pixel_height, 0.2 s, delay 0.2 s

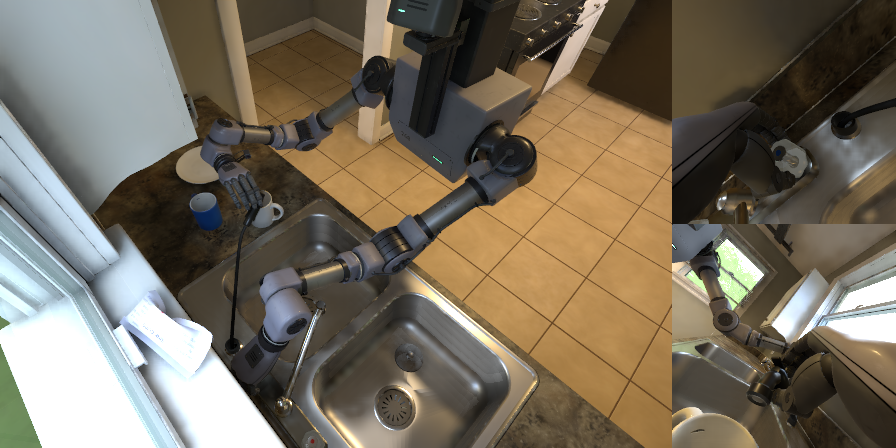R -216 798 702, 44 63 -64, 36 -77 -52, 26, tips 14 27 124, 22 68 126, 5 68 125, -12 61 121, -31 62 110. L -178 900 281, 0 100 1, 80 -1 60, 34, tips 8 -22 124, 23 -71 126, 5 -71 125, -12 -65 122, -32 -65 109. Base. Camera 950, 1 78 62, 100 -1 0

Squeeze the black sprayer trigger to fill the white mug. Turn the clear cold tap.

R254202152500500500485t508541480i498471489m500488495r500500500l500500500 L253369051499429500484t516458483i498525491m500514495r500500500l500500500 B500500500
